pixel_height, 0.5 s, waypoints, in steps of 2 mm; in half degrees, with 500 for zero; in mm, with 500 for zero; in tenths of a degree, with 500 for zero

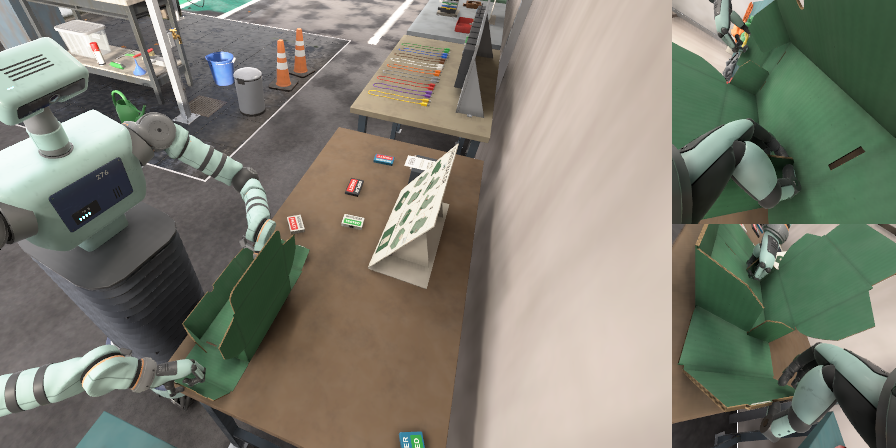R -293 842 281, 27 95 -15, 89 -18 42, 15, tips 13 13 90, 16 44 92, 5 37 62. L -161 896 568, 23 97 5, 8 -7 99, 0, tips 14 -26 90, 17 -39 89, 5 -37 54. Base. Camera 1695, 3 72 69, 100 -4 0

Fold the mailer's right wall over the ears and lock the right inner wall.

R196381430501498501485t502522495i503483490m500500495 L271294393500500500500t503483491i503515489m500500499 B500500500
